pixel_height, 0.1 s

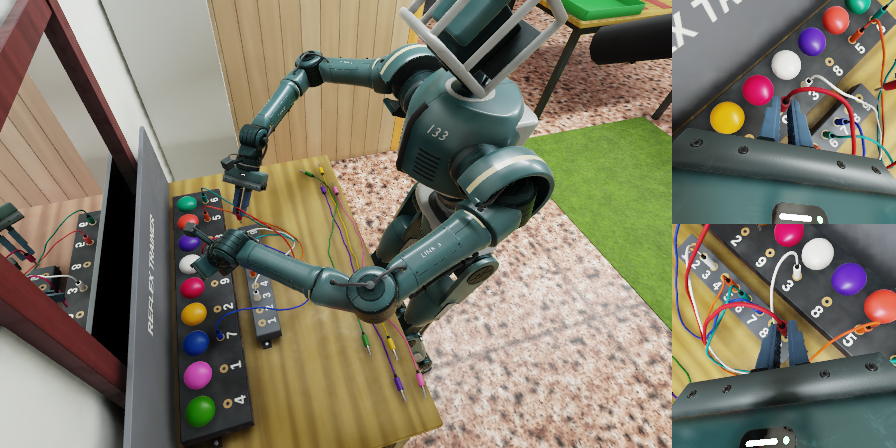R -254 800 719, -22 78 -58, -95 -3 32, 11. L -300 789 537, -50 79 36, 62 3 79, 11. Base. Camera 930, 2 76 65, 100 -2 0

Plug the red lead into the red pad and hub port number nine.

R242215109488504501489 L210269109510496508489 B500500500
